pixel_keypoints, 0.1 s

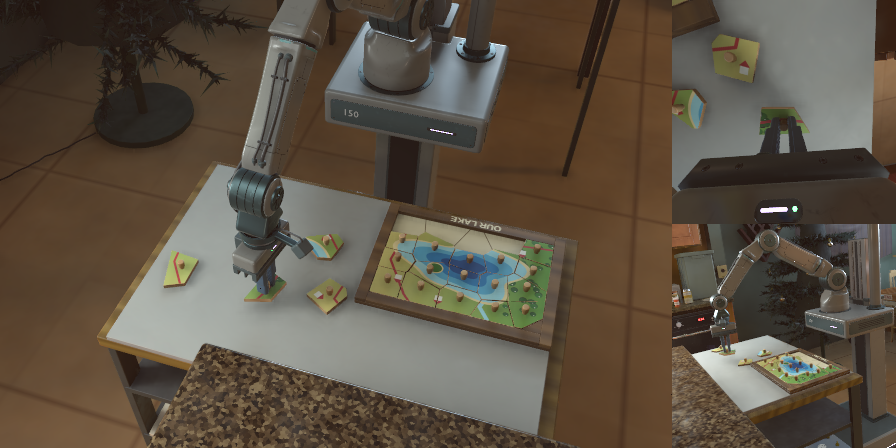R -125 105 1307, 0 70 72, -47 63 -61, 11. Base. Camera 1864, 0 -69 -72

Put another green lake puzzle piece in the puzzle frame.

R450499497457564494450573500 B500500500
